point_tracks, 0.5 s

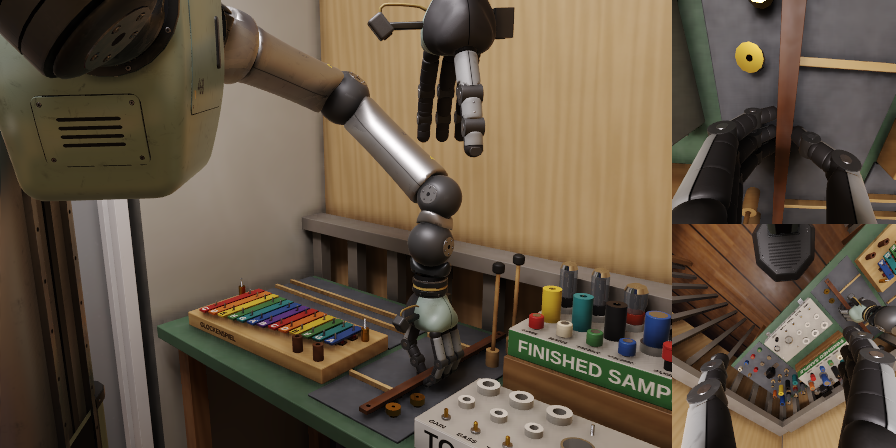R 133 -100 674, 2 97 23, -4 -23 97, 126, tips 0 -75 145, 23 74 147, 0 74 147, -23 74 147. L 164 259 1076, 2 97 23, -68 -16 71, 13, tips 0 16 144, 23 -15 147, 0 -15 146, -23 -15 147. Base. Camera 531, -3 -97 -24
0: (457.9, 19.0, 0.646)
1: (472.2, 139.4, 0.603)
2: (441.4, 127.5, 0.745)
3: (0.000, -0.075, 0.145)
4: (0.023, 0.074, 0.147)
5: (0.000, 0.074, 0.147)
6: (-0.023, 0.074, 0.147)
10: (428.8, 305.8, 1.048)
11: (420.5, 366.6, 1.088)
12: (435.5, 372.8, 1.064)
13: (0.000, 0.016, 0.144)
14: (0.023, -0.015, 0.147)
15: (0.000, -0.015, 0.146)
16: (-0.023, -0.015, 0.147)
base: (0.000, 0.000, 0.000)

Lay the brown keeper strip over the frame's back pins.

0: (457.6, 18.9, 0.646)
1: (472.1, 139.4, 0.603)
2: (441.2, 127.4, 0.745)
10: (429.1, 298.2, 1.044)
11: (423.7, 360.6, 1.080)
12: (432.8, 364.3, 1.065)
13: (0.000, 0.000, 0.137)
14: (0.023, -0.005, 0.142)
15: (0.000, -0.006, 0.143)
16: (-0.023, -0.003, 0.143)
